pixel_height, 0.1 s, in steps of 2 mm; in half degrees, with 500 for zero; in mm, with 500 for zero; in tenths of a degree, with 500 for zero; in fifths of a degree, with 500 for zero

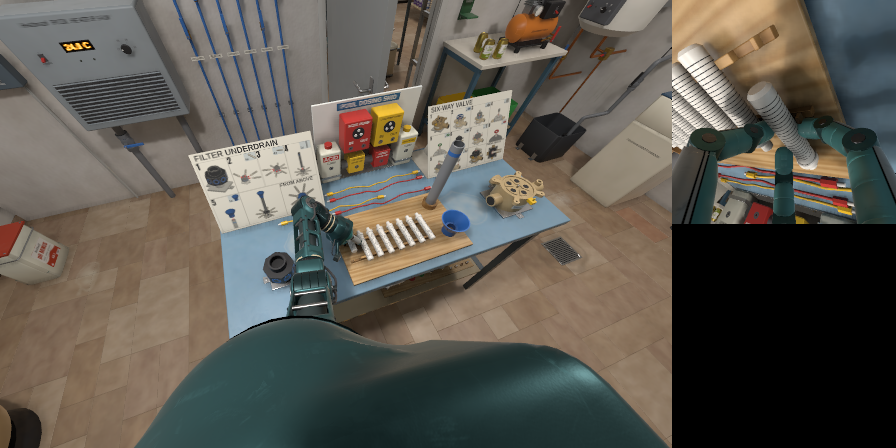R 52 748 464, 38 88 29, -78 14 61, 24, tips 0 -19 151, 20 12 153, -16 9 152. Base. Head -26 55. Camera 1639, 0 82 57, 100 0 0

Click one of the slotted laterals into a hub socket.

R350236446500500500482t500523487i465480475m531482477 B500500500
